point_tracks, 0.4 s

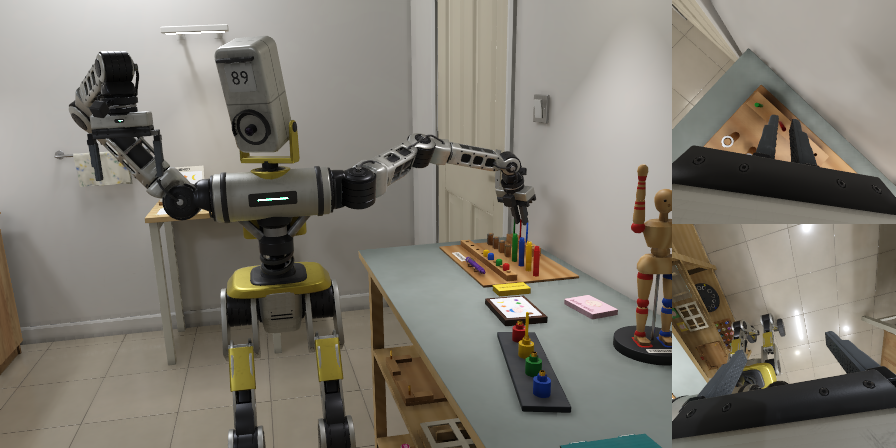R -424 -105 1164, 5 97 24, -99 8 -11, 110. L 595 -12 1820, 34 83 45, 62 17 -77, 17. Base. Camera 559, -5 -97 -24
0: (120.3, 112.3, 1.135)
1: (161.1, 169.5, 1.171)
2: (95.8, 173.9, 1.157)
10: (513.0, 187.2, 1.766)
11: (525.3, 220.1, 1.806)
12: (515.3, 218.3, 1.834)
base: (0.000, 0.000, 0.000)

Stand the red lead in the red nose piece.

0: (120.2, 112.3, 1.135)
1: (161.0, 169.5, 1.171)
2: (95.7, 173.9, 1.157)
10: (513.1, 188.1, 1.766)
11: (525.4, 221.1, 1.806)
12: (515.4, 219.2, 1.834)
